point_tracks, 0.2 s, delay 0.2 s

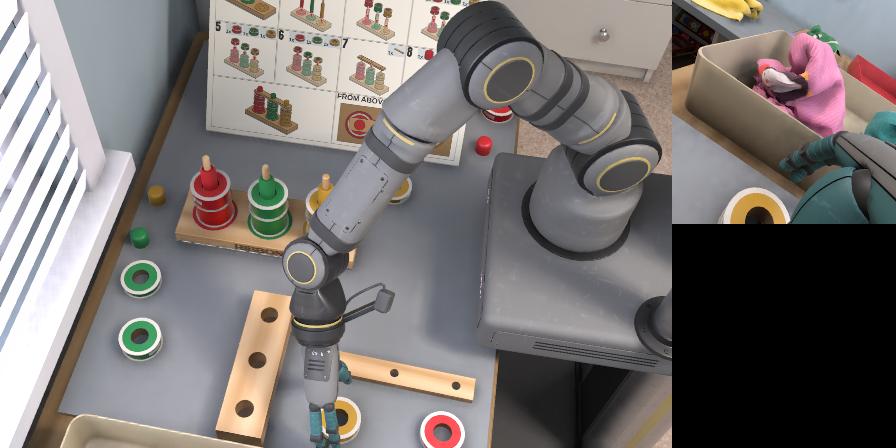R 3 239 1087, 22 60 77, -24 80 -55, 78, tips 13 -6 105, 20 85 106, 6 84 105. Base. Camera 1848, 2 -56 -83
0: (315.4, 365.4, 0.994)
1: (346.5, 374.7, 1.114)
2: (328.0, 444.6, 1.060)
3: (0.013, -0.006, 0.105)
4: (0.020, 0.085, 0.106)
5: (0.006, 0.084, 0.105)
base: (0.000, 0.000, 0.000)

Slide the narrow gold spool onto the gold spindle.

0: (315.6, 372.6, 1.013)
1: (344.2, 388.5, 1.126)
2: (330.2, 441.7, 1.085)
3: (0.013, 0.006, 0.105)
4: (0.020, 0.073, 0.106)
5: (0.006, 0.071, 0.105)
